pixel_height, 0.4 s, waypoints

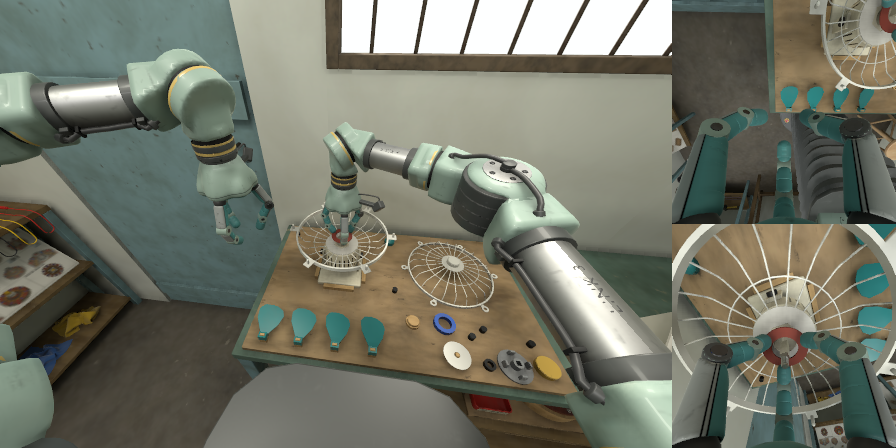R 19 414 458, 0 100 0, -84 0 -54, 40, tips 0 -25 147, 26 15 147, -25 14 147. L -184 296 341, 1 100 1, 92 -1 40, 42, tips 0 29 146, 25 -15 146, -26 -14 146. Base. Camera 595, 0 64 77, 100 0 0

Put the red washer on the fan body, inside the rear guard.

R342233171500500500485t500512496i484492494m515491494 L243227299500500500501t500500500i500500500m500500500 B500500500
